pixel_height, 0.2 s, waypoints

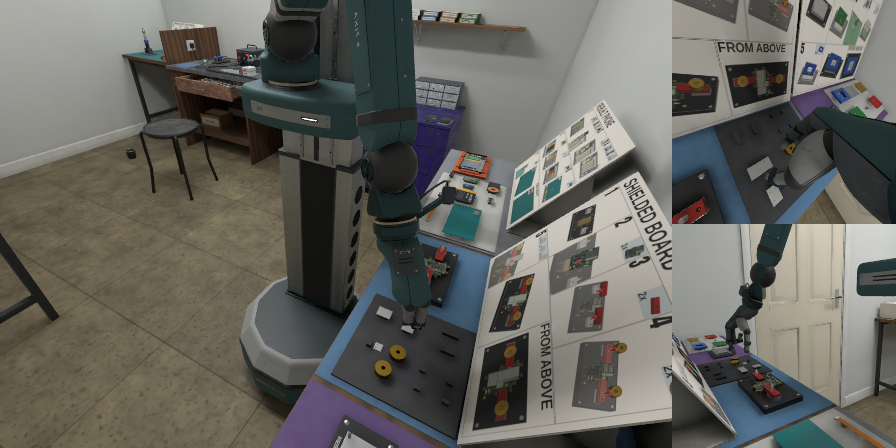R 141 412 348, 20 95 24, 3 24 -97, 22, tips 15 21 124, 15 72 126, 7 44 74. Base. Camera 483, 2 58 81, 100 -4 0

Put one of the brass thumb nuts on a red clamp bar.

R409313068491489503499t500500500i500500500m500500500 B499500500
